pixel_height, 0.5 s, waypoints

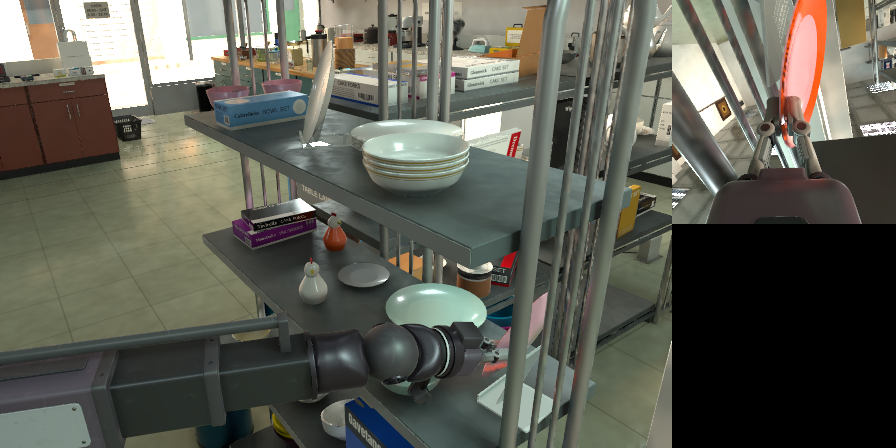R 221 475 634, 87 30 39, -32 -26 91, 3. Camera 599, -2 39 92, 100 4 0

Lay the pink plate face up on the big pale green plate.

R451301134564512524497
